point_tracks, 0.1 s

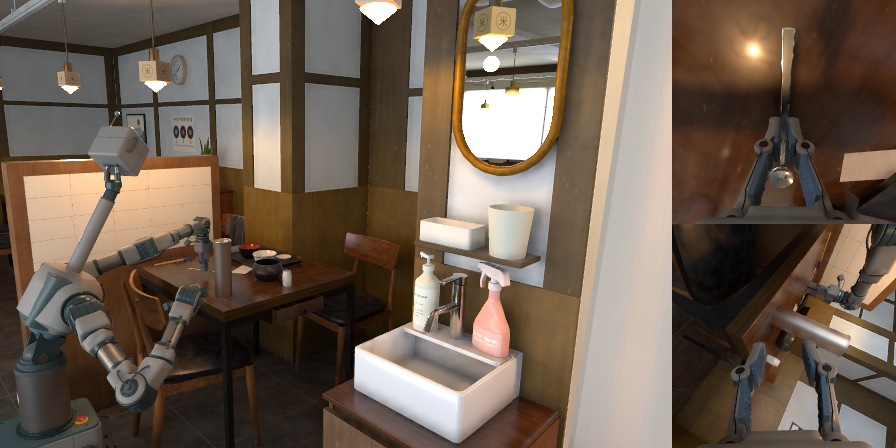R -506 264 1792, -11 12 99, -40 -91 6, 43. L -640 213 2352, 2 98 19, 42 -18 89, 7. Base. Camera 728, 1 -98 -20
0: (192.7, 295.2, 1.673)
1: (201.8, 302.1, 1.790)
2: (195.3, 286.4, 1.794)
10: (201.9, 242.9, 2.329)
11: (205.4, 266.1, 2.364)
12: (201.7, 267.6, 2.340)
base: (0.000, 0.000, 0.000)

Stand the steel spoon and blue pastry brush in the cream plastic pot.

0: (190.9, 287.3, 1.726)
1: (199.8, 294.0, 1.843)
2: (193.4, 278.7, 1.846)
10: (201.6, 238.7, 2.322)
11: (205.0, 262.4, 2.352)
12: (202.5, 263.4, 2.333)
